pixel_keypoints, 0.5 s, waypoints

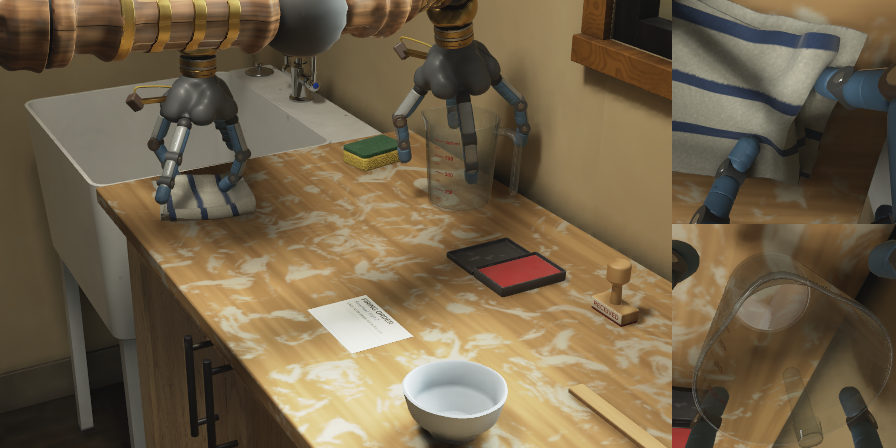R 203 -126 1795, 13 84 53, 99 -14 -2, 164, tips 0 -92 179, 92 0 179, 0 92 179, -92 0 179. L -228 -77 1882, -3 93 37, -95 -13 27, 69, tips 0 45 179, 146 0 158, 0 -44 179, -146 0 157. Camera 1635, -1 -91 -42

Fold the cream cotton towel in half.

R619280500567393500682369500t500500500i500500500m500500500r500500500 L363331501335427502393440499t500515500i501500500m499496502r501500500
